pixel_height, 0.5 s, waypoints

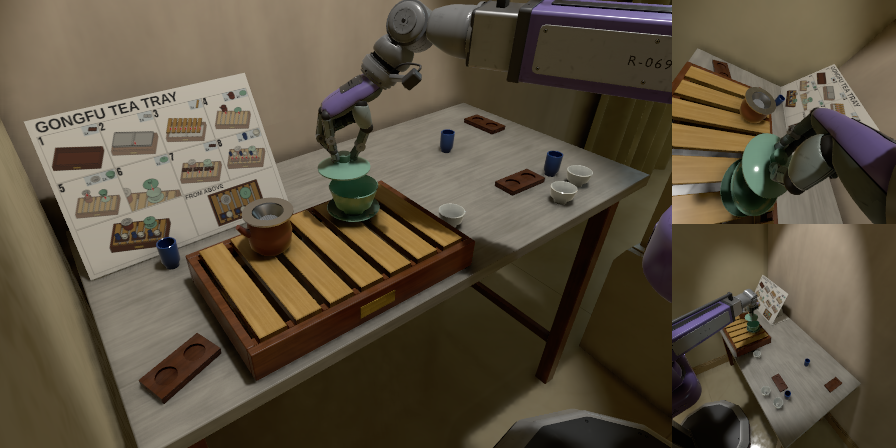R 1 373 740, -1 100 0, -100 -1 -7, 16, tips 17 31 122, 24 62 123, 6 62 123, -8 29 64, -17 31 56. Base. Camera 575, -2 58 82, 100 3 0

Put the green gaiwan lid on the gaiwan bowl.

R352161179500500498485t502514495i499492498m500493498r500500498l501500501 B500500500
